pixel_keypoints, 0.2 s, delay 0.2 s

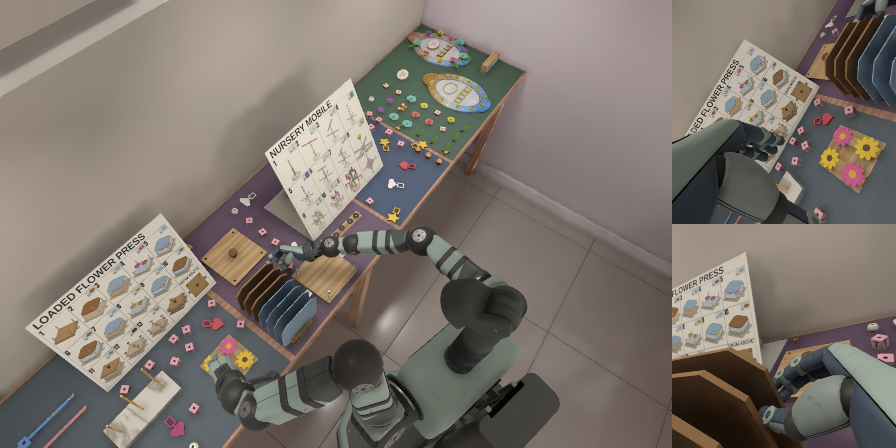R -204 143 1447, -66 75 -10, -73 -59 34, 13, tips 13 27 105, 20 53 106, 5 52 105, -9 34 56. L -254 368 1097, -4 54 84, 62 67 -40, 81, tips 13 10 103, 18 -89 104, 3 -90 105, -11 -90 102. Base. Camera 1407, 4 -53 -84

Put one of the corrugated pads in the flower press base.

R461523500t500500500i500500499m500500500r500500500 L387704500407749500385700500
